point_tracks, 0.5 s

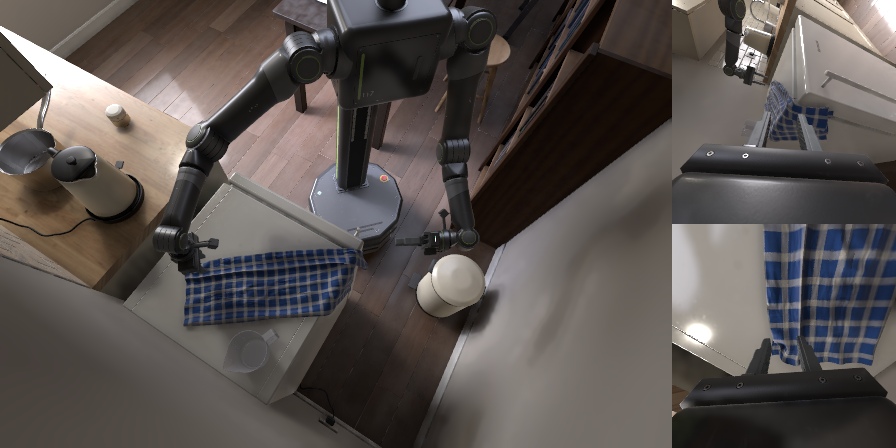R -415 122 1077, 2 39 92, 22 89 -39, 37. L 202 58 1120, -99 5 14, 14 14 98, 37. Camera 1103, 1 -40 -92
0: (184.2, 249.7, 0.967)
1: (199.9, 253.8, 1.088)
2: (201.2, 271.0, 1.066)
10: (436.4, 239.6, 1.104)
11: (397.7, 242.0, 1.148)
12: (398.3, 240.3, 1.092)

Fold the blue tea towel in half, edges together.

0: (223.9, 249.9, 0.968)
1: (239.1, 253.2, 1.090)
2: (240.4, 270.5, 1.067)
10: (436.4, 239.6, 1.104)
11: (397.7, 241.9, 1.148)
12: (398.3, 240.3, 1.092)
